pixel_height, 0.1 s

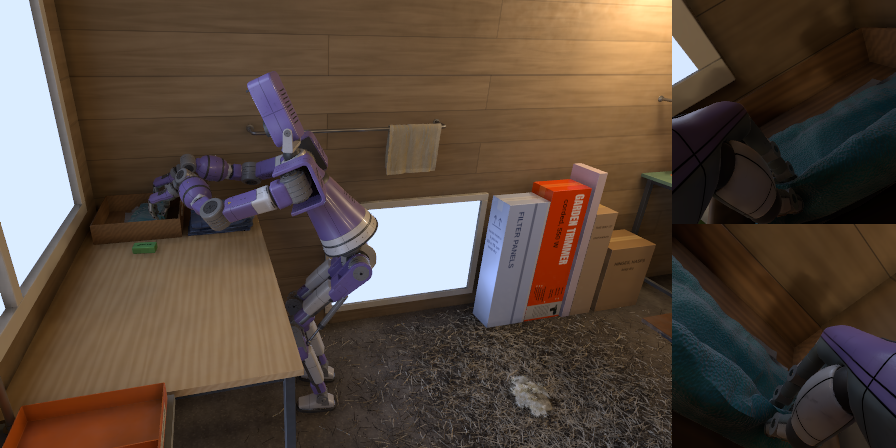R -785 759 1963, -21 96 17, -96 -18 -20, 1, tips 16 33 125, 22 50 126, 2 48 126, -12 47 122. L -733 760 1781, -20 98 10, 96 17 20, 4, tips 16 -33 126, 21 -52 126, 8 -52 127, -13 -47 122. Base. Camera 837, 1 40 92, 100 -2 0

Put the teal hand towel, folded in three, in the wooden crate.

R163201066500500496499t503535483i496477488m503490494r500500500 L160216066501500496496t504462481i497524489m496514492r500501500
